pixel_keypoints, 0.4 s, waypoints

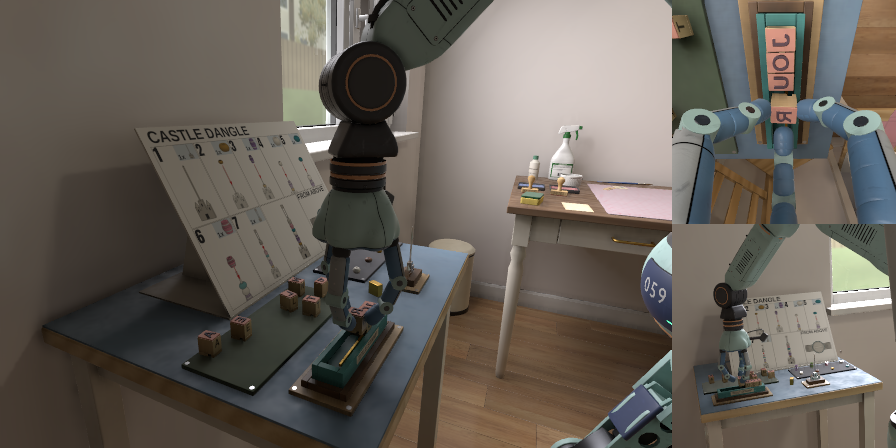R 21 104 459, -1 96 28, 56 24 -80, 21, tips 0 -20 146, 17 10 146, -14 8 145. Camera 296, 1 -96 -28

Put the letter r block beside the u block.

R519486505510626492523640518t500503499i497497498m500500500
